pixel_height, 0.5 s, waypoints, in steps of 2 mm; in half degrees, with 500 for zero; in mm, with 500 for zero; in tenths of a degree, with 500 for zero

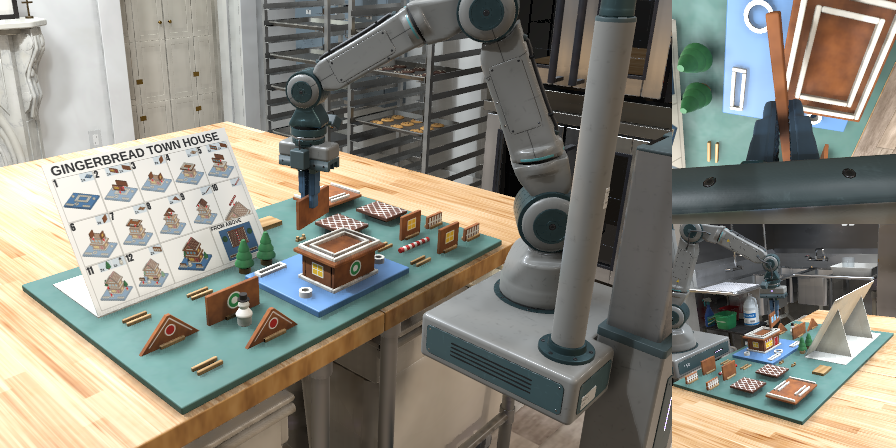R -52 457 1268, 0 100 0, 88 0 -47, 8. Base. Camera 1547, 0 37 93, 100 0 0

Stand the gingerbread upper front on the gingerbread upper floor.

R318211532500531500501 B500500500
